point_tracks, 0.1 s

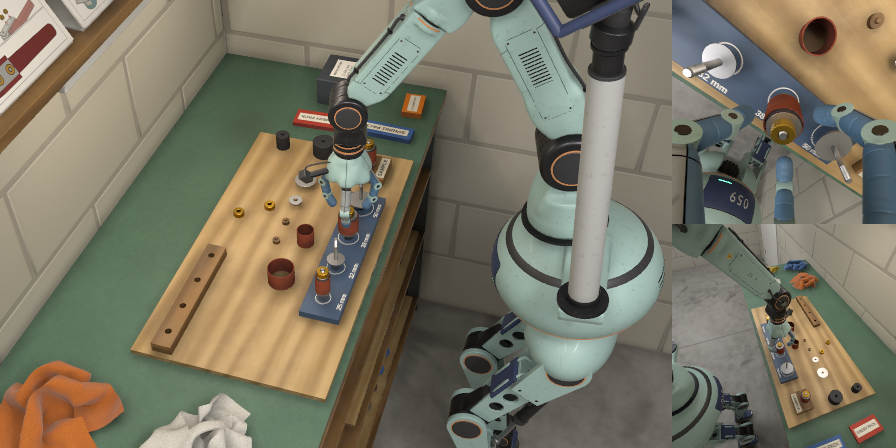R 25 -31 1709, 1 72 69, 12 -69 72, 62, tips 0 -39 146, 34 19 147, -33 20 146. Base. Camera 1268, 0 -72 -69
0: (347.6, 161.3, 1.626)
1: (345.1, 221.3, 1.680)
2: (349.6, 194.1, 1.738)
3: (0.000, -0.039, 0.146)
4: (0.034, 0.019, 0.147)
5: (-0.033, 0.020, 0.146)
base: (0.000, 0.000, 0.000)

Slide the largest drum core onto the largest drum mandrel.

0: (347.4, 155.4, 1.619)
1: (344.9, 215.9, 1.672)
2: (349.4, 188.5, 1.731)
5: (-0.034, 0.020, 0.147)
